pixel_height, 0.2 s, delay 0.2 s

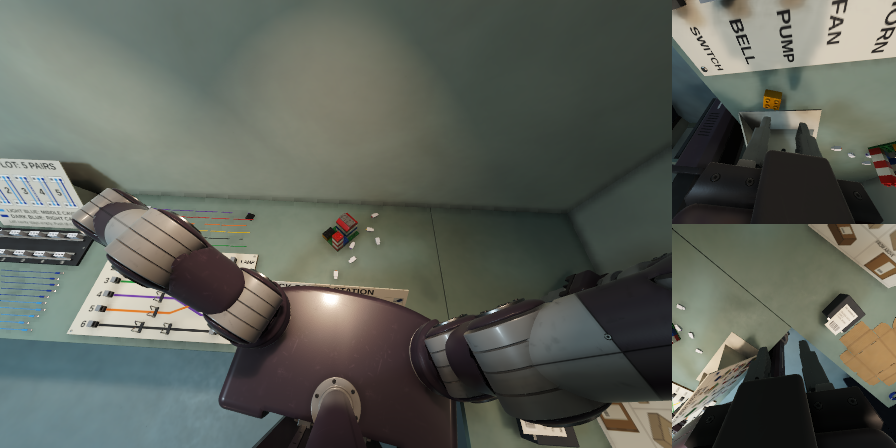R 462 525 94, 1 100 -1, 75 -1 -66, 42. L -284 839 183, 44 88 -16, 36 -1 93, 38. Base. Head 12 60. Camera 929, 0 87 50, 100 0 0

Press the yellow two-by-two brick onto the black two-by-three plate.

R557310403 L253311064498499499500
